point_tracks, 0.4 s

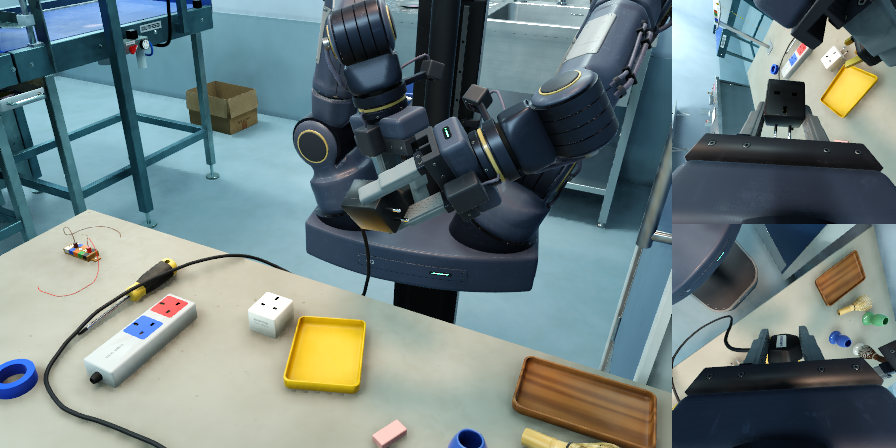R 100 -41 794, 31 87 39, 53 19 -83, 42. L 54 -18 662, -84 42 34, 53 55 65, 49. Camera 591, 0 -87 -50
0: (383.9, 111.0, 0.747)
1: (394.1, 190.1, 0.820)
2: (422.7, 196.7, 0.768)
10: (478.8, 159.7, 0.621)
11: (395.9, 223.9, 0.685)
12: (366.7, 189.7, 0.640)

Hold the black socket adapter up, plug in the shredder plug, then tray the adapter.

0: (364.5, 81.6, 0.741)
1: (387.1, 162.2, 0.809)
2: (415.7, 159.7, 0.769)
10: (475.7, 167.9, 0.669)
11: (394.0, 227.3, 0.719)
12: (371.8, 191.4, 0.690)
